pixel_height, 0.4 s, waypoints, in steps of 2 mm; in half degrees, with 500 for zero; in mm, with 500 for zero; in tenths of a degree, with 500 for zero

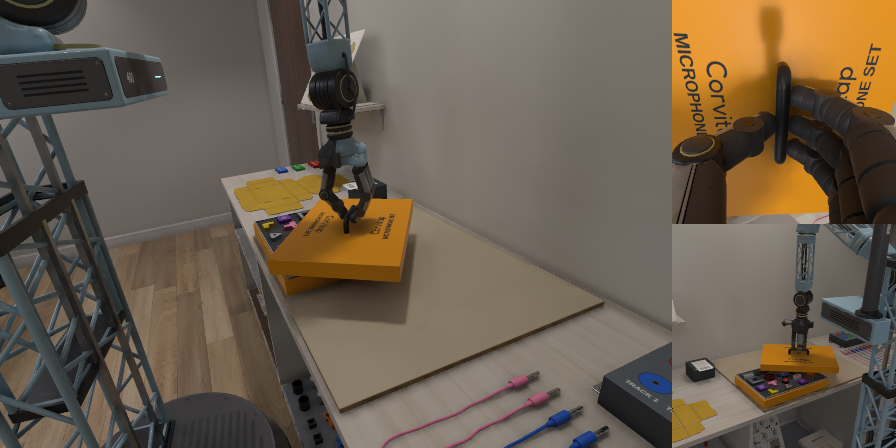R 7 324 853, 6 100 -2, 97 -6 -24, 9, tips 0 -19 175, 30 13 178, 0 13 178, -30 13 178. Base. Camera 1242, -3 39 92, 100 9 0

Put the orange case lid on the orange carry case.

R322201459500449501491t500517492i500490496m500490496r500491496 B500500500
